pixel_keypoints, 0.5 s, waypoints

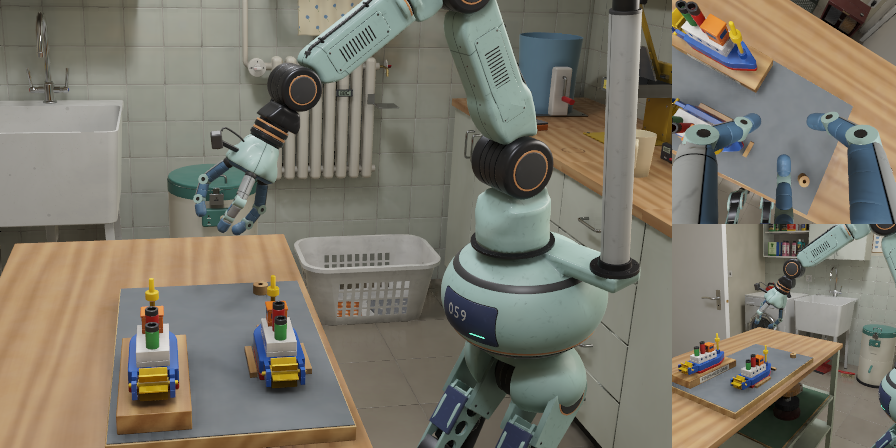R -190 -7 1472, -48 87 5, -23 -18 96, 60, tips 0 -38 146, 33 19 146, -33 19 146. Base. Camera 676, 3 -95 -31

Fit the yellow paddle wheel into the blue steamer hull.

done
